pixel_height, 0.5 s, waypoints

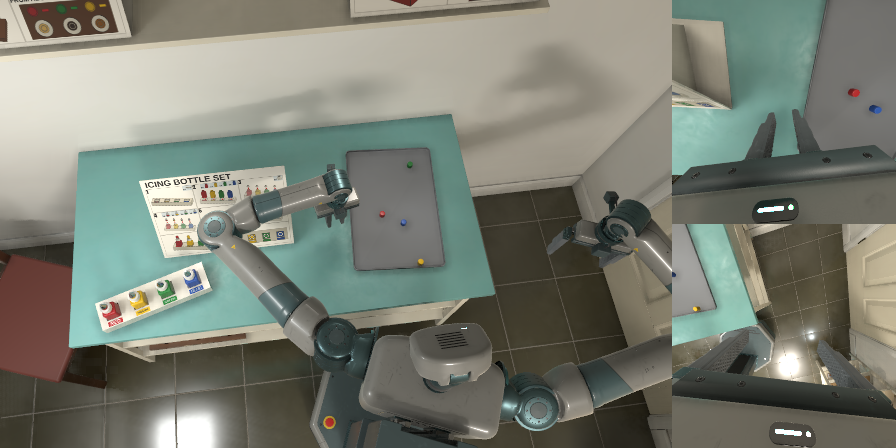R 672 1340 439, 0 100 0, 96 0 -27, 128. L 29 1555 618, 0 100 -1, 95 0 33, 31. Base. Camera 1659, 2 93 36, 100 -2 0

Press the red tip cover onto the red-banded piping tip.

R576255319500500500500 L383207062501500499500 B500500500
